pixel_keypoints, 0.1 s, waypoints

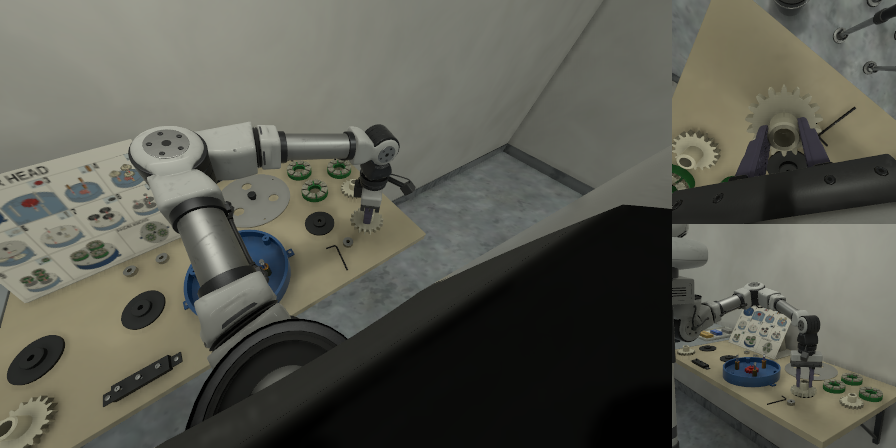R 92 -28 646, 0 61 79, -16 78 -60, 34. Base. Camera 603, 0 -61 -79

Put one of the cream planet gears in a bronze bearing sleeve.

R517444460514488451514496481
